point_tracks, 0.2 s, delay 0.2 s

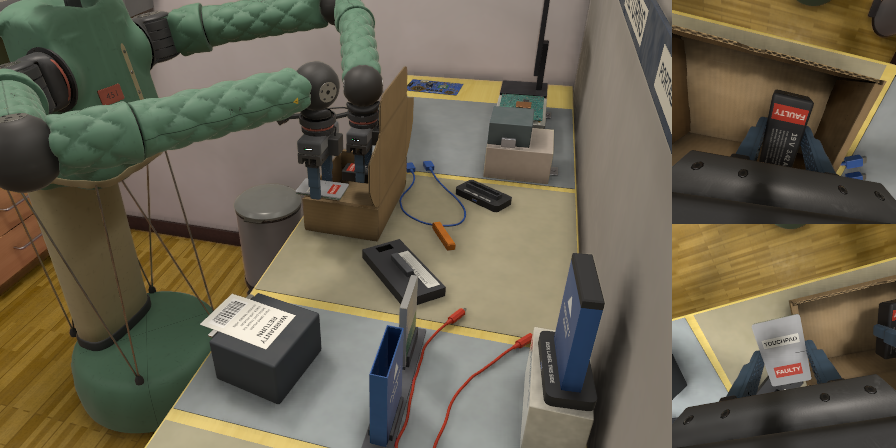R -29 -79 1200, 4 84 54, 33 -52 79, 57. L 65 -122 1383, 4 84 54, 33 -52 79, 46. Base. Camera 711, -4 -84 -54
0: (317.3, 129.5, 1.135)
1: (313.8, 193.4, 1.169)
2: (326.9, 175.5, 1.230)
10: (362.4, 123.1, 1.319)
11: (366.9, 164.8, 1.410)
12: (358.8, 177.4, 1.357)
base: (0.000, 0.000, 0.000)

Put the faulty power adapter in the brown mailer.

0: (317.1, 129.3, 1.134)
1: (314.2, 192.3, 1.172)
2: (326.1, 176.1, 1.227)
10: (362.4, 139.6, 1.342)
11: (366.4, 180.3, 1.429)
12: (359.4, 191.7, 1.383)
base: (0.000, 0.000, 0.001)
